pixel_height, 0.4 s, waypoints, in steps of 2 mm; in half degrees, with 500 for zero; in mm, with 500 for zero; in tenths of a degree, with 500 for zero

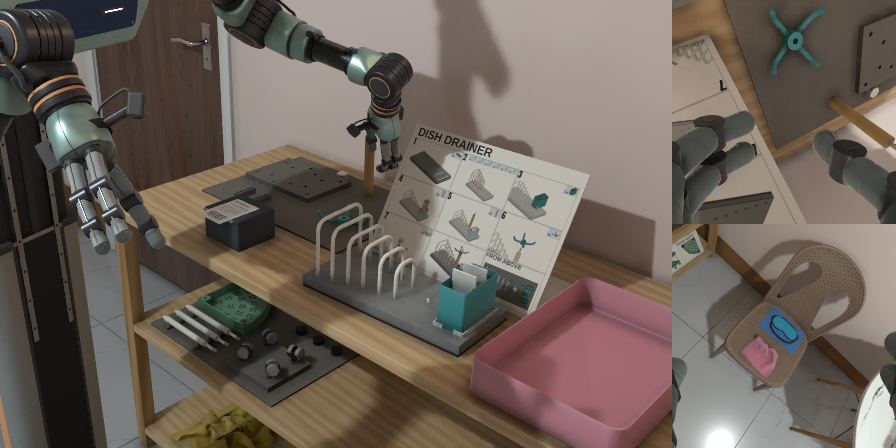R -205 373 744, 50 75 -43, -7 -46 -89, 126, tips 0 -75 146, 12 74 147, -12 74 147. L 101 605 1606, -3 87 50, -44 -46 77, 38, tips 0 28 146, 12 -27 147, -12 -27 147. Base. Camera 1606, 1 43 90, 100 -1 0

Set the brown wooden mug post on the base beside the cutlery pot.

R134237615501500500500t500500500i500500500m500500500 L379154500500500500501t500500500i500500500m500500499 B428533483
